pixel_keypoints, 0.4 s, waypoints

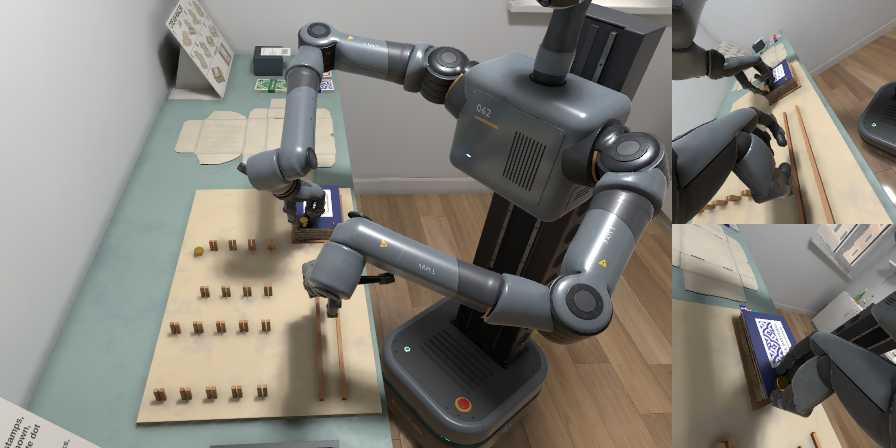R -77 -13 1151, -3 76 65, 70 -45 56, 25, tips 17 26 123, 25 67 125, 6 67 125, -13 40 66. L -16 151 955, -2 75 66, 28 64 -72, 12, tips 17 -26 107, 26 -67 109, 6 -44 74, -13 -40 67. Base. Camera 814, 3 -76 -65

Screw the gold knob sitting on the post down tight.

R466429499466499498467483501t500504500i500495500m500495500r500500500 L491549500t500501500i500500500m500500500r500500500 B500500500
